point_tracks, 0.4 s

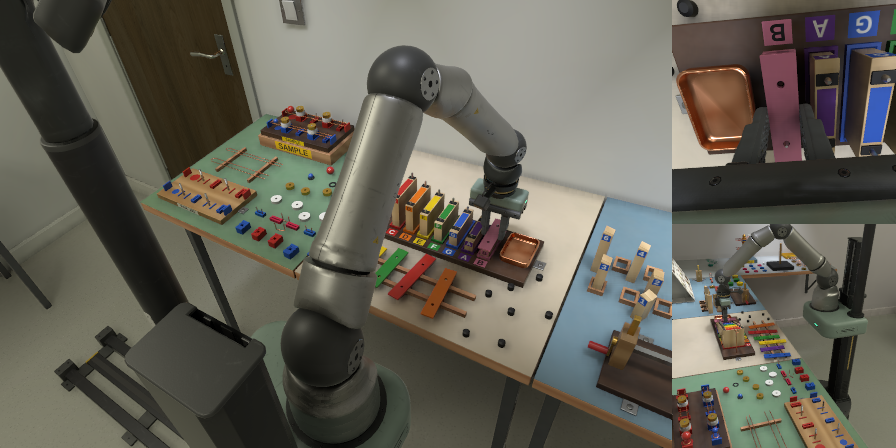R 360 17 1068, 11 75 65, -82 -30 49, 27. Base. Camera 810, -12 -75 -65
0: (498.5, 188.4, 0.990)
1: (502.8, 233.4, 1.057)
2: (482.4, 227.1, 1.080)
base: (0.000, 0.000, 0.000)

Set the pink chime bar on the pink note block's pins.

0: (498.6, 190.2, 0.993)
1: (502.4, 234.8, 1.061)
2: (483.1, 228.7, 1.083)
